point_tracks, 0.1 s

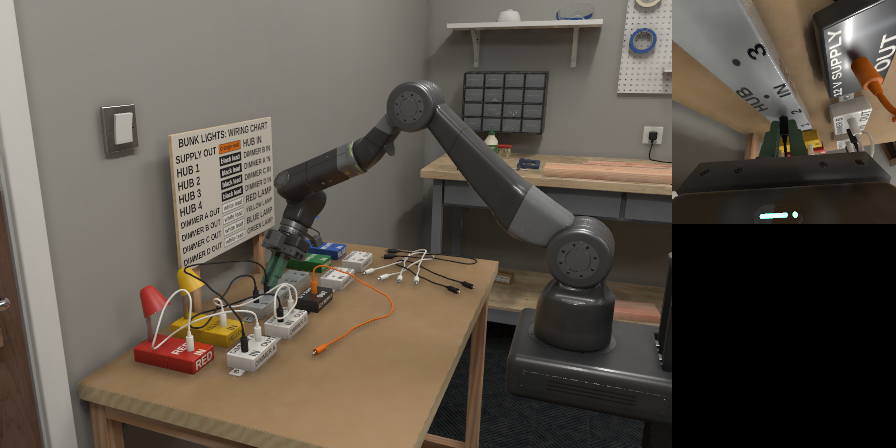R -158 137 1400, -39 90 -20, 74 18 -65, 12. Base. Camera 567, -1 -96 -27
0: (289.0, 235.2, 1.424)
1: (263.9, 279.2, 1.410)
2: (272.9, 282.5, 1.389)
base: (0.000, 0.000, 0.000)

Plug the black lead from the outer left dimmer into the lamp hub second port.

0: (289.0, 239.1, 1.426)
1: (265.9, 283.8, 1.409)
2: (271.5, 285.9, 1.396)
